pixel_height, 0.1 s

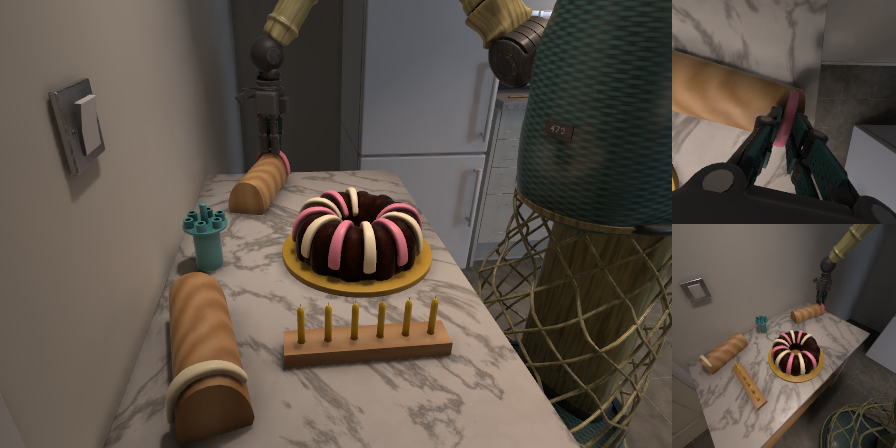R -167 360 1148, -1 100 0, 15 0 99, 18. Base. Camera 462, 1 46 89, 100 -2 0

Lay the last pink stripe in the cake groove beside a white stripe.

R270142108500500500496
